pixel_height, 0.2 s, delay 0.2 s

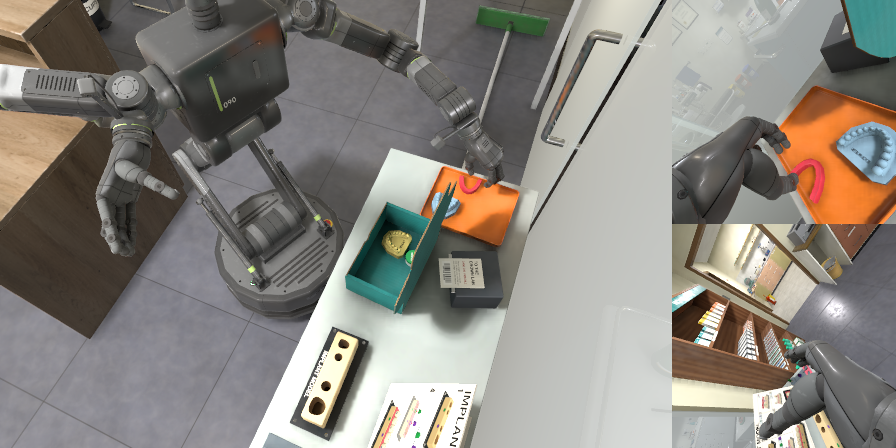R -324 613 376, 65 10 -76, -73 36 -58, 96, tips 15 -12 123, 21 106 124, 4 106 125, -13 107 122, -28 104 102. L 329 1075 766, 8 100 2, -74 4 67, 38, tips 15 -20 124, 24 -73 125, 6 -73 125, -10 -40 66, -21 -39 60. Base. Camera 1135, -5 86 51, 100 5 0

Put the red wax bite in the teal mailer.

R144219522500500500500 L477182028500499500490t500496500i500506500m500505500r500500500l501500499 B500500500
